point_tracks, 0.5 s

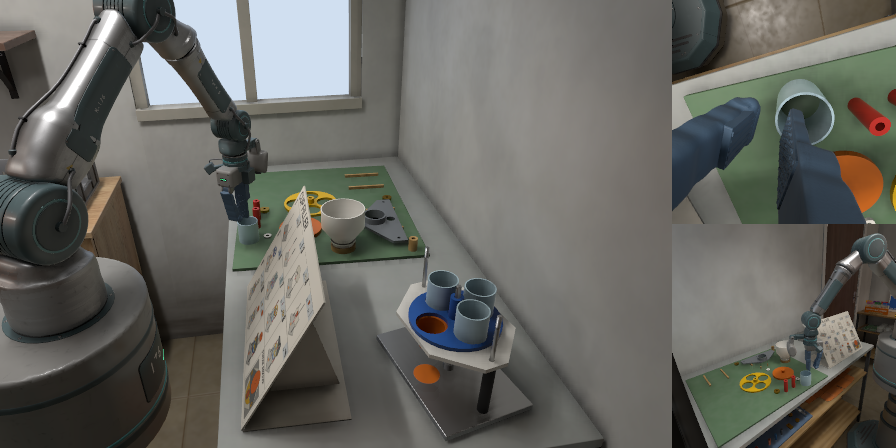R -253 -28 1347, 2 87 49, 40 -45 80, 21. Base. Camera 733, -1 -87 -49
0: (236.0, 171.6, 1.289)
1: (236.8, 216.1, 1.331)
2: (245.2, 209.4, 1.363)
base: (0.000, 0.000, 0.000)

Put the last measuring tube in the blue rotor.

0: (237.9, 188.1, 1.312)
1: (238.7, 231.3, 1.354)
2: (246.8, 224.4, 1.387)
